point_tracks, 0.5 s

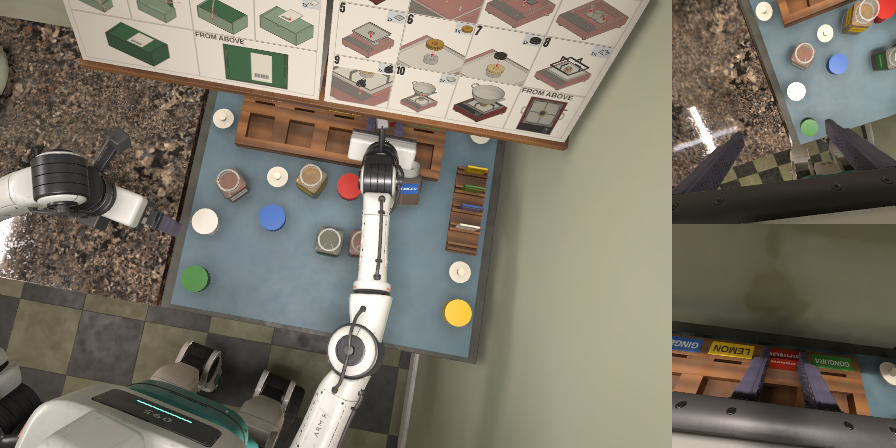R 110 -233 1117, 13 -60 79, 98 19 -2, 43. L -347 -17 889, -1 15 99, 93 36 -5, 128. Base. Camera 1158, 1 -15 -99
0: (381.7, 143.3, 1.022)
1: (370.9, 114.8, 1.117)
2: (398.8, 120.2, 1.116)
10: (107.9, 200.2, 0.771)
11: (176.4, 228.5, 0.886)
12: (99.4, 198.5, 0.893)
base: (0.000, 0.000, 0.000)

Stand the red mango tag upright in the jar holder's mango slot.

0: (380.8, 145.3, 1.036)
1: (372.4, 117.5, 1.132)
2: (395.6, 122.0, 1.131)
10: (107.9, 200.3, 0.771)
11: (176.4, 228.5, 0.886)
12: (99.3, 198.5, 0.893)
